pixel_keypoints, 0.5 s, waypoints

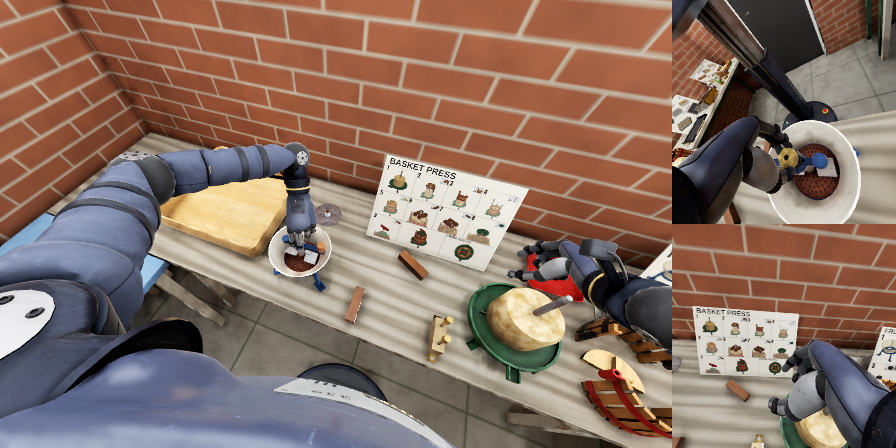R 374 80 516, -39 24 89, 63 -64 45, 27, tips 15 18 125, 15 76 125, 6 44 74, -10 40 66, -21 39 60. L -108 36 720, -1 57 82, -9 -82 57, 22, tips 13 -29 124, 25 -67 125, 7 -66 124, -10 -42 57, -22 -41 52. Base. Head 17 55. Camera 1568, 0 -57 -82

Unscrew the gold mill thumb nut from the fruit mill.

R758547499678568502685547496t500500500i501499500m500500500r500500499l501499500 L455480498456516486465521510t509462481i496521493m499518492r500499499l501501500 B500500500 E503500
